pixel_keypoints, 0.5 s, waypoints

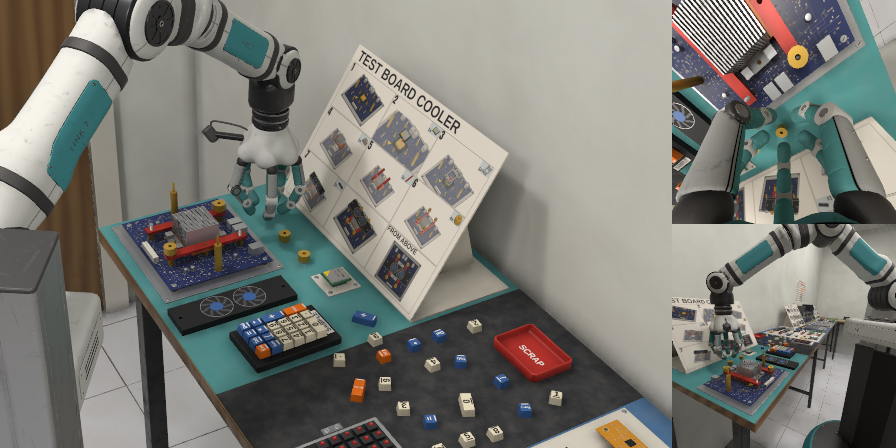R -117 -33 1876, -8 86 51, 88 -19 44, 38, tips 0 -27 146, 26 -9 147, 16 21 146, -16 22 147, -26 -9 146. Base. Camera 1085, 4 -83 -56

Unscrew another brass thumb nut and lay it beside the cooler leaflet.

R410352506387442514419459489t500499500i500500500m500500500r500500499l500499500 B500500500
